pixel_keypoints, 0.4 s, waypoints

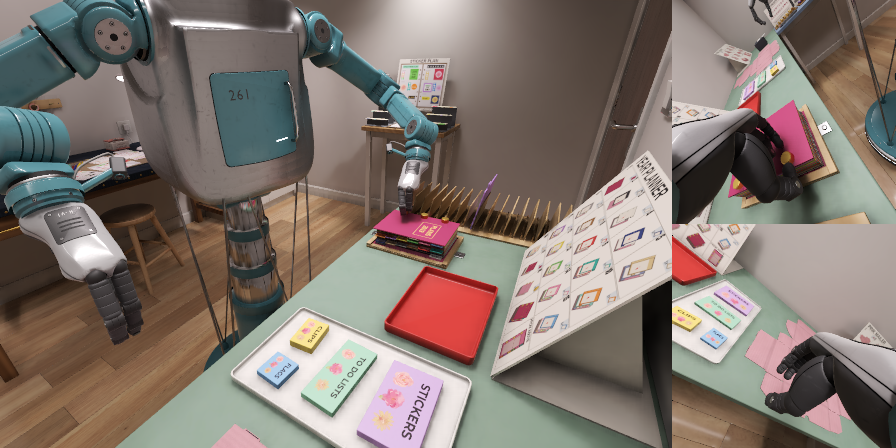R -253 109 393, 2 90 44, 73 29 -63, 33, tips 15 23 124, 21 71 125, 4 71 125. L 185 -30 900, 2 90 44, 32 -42 85, 16, tips 17 -26 106, 17 -69 108, 6 -44 74. Base. Camera 427, -2 -90 -44

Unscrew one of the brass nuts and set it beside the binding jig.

R249500500277621503293654496t500500500i500500500m500500500 L571424505569483508567493500t500501501i500500500m500500500
